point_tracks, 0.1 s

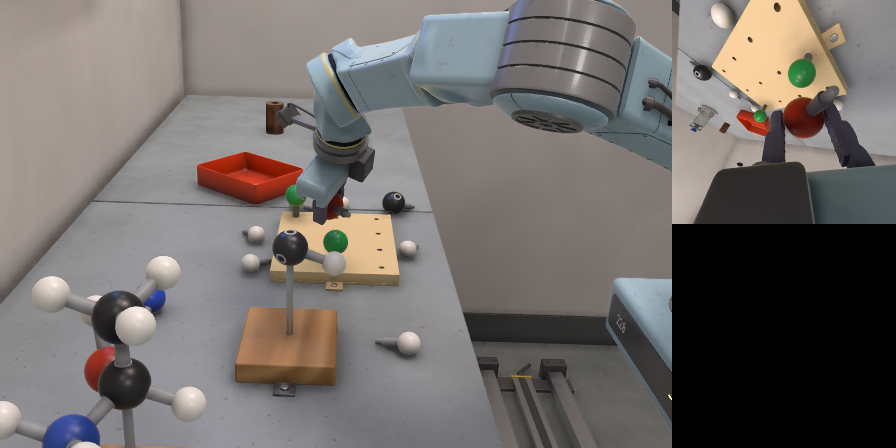R -1 -40 1037, -6 65 76, -47 65 -59, 38. Base. Camera 475, 3 -93 -37
0: (340.8, 128.0, 0.945)
1: (344.5, 180.2, 1.054)
2: (324.3, 207.0, 1.019)
base: (0.000, 0.000, 0.000)

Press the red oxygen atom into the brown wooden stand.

0: (305.7, 133.5, 0.910)
1: (318.2, 194.0, 1.009)
2: (311.8, 204.9, 0.997)
